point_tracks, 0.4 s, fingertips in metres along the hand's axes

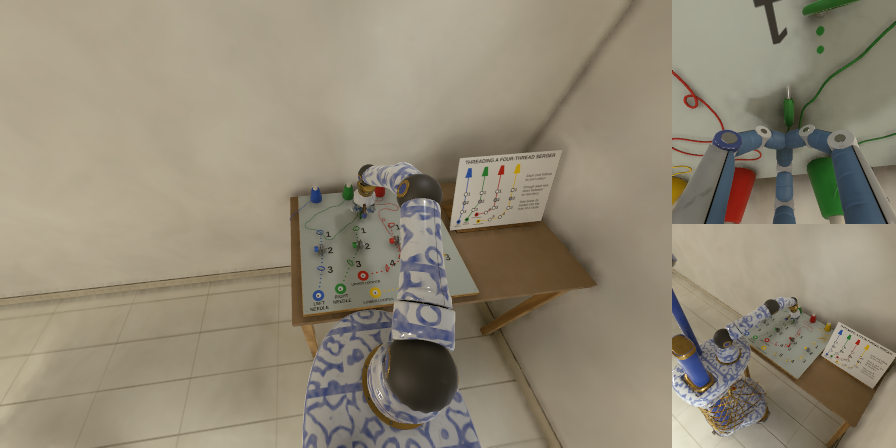R 116 -66 1069, 1 41 91, -82 -51 24, 0, tips 0 -6 135, 7 4 135, -6 4 136. Base. Head -6 51. Camera 1595, 0 -62 -78
0: (364.0, 193.9, 0.960)
1: (363.2, 209.2, 1.067)
2: (359.4, 207.0, 1.072)
3 thumb: (0.000, -0.006, 0.135)
4 index: (0.007, 0.004, 0.135)
5 middle: (-0.006, 0.004, 0.136)
base: (0.000, 0.000, 0.000)
head: (-0.113, 0.897)

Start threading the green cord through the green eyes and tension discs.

0: (364.1, 194.5, 0.966)
1: (363.4, 209.7, 1.072)
2: (359.5, 207.4, 1.077)
3 thumb: (0.000, 0.001, 0.130)
4 index: (-0.002, -0.001, 0.129)
5 middle: (0.004, -0.003, 0.128)
head: (-0.111, 0.897)
